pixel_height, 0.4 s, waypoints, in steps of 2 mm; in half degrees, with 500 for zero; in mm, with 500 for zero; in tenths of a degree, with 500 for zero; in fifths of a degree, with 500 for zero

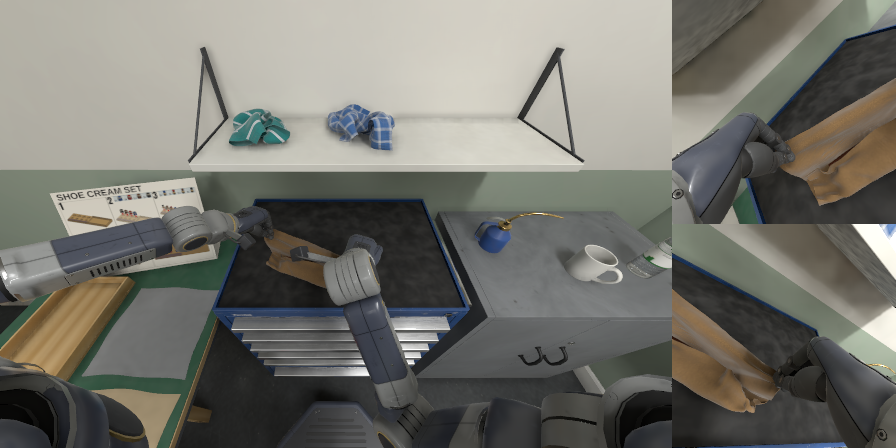R 44 474 318, 0 99 17, 31 -16 94, 0, tips 16 49 124, 22 54 127, 5 47 125, -12 47 122, -28 49 109. L -193 486 424, 14 97 19, -40 23 -89, 0, tips 13 -51 123, 21 -48 125, 3 -50 127, -13 -47 122, -28 -48 110. Base. Head 0 46. Camera 1549, 0 72 70, 100 0 0

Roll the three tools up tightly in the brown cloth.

R352264538501499499500t502526487i497479491m500492496r500501500l500501500 L267236531501500500500t505476487i498516492m502511494r500500500l500500500 B500500500
